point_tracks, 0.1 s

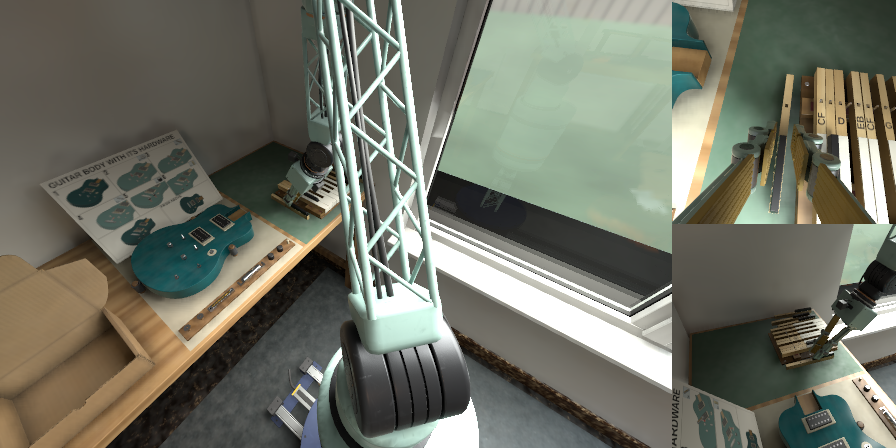R -171 -99 1024, -42 34 84, 63 -55 54, 21. Base. Camera 1577, 0 -70 -72
0: (300.6, 182.9, 0.923)
1: (287.0, 200.1, 1.013)
2: (294.7, 194.7, 1.035)
base: (0.000, 0.000, 0.000)

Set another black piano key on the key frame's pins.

0: (300.8, 185.1, 0.930)
1: (287.3, 201.9, 1.019)
2: (294.9, 196.6, 1.042)
